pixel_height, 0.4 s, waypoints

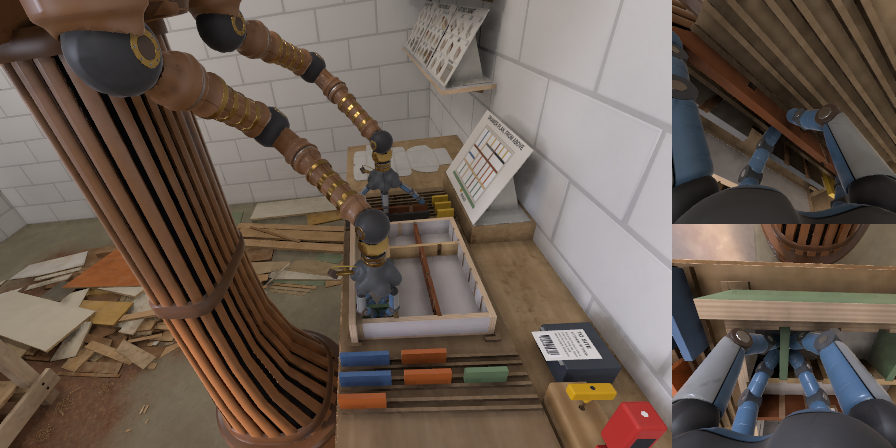R 18 728 632, -2 100 1, 72 1 69, 15, tips 0 -18 178, 17 3 178, 2 17 178, -18 -2 177. L 102 731 1146, 0 100 0, 5 0 100, 19, tips 0 19 179, 146 0 158, 0 -20 179, -146 0 157. Base. Camera 793, -8 56 82, 99 13 0

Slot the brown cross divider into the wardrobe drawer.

R377305075500500500502t500499500i502499500m499502500r498501500 L384208063500500500481t500492500i500500500m500508500r501500500 B500500500
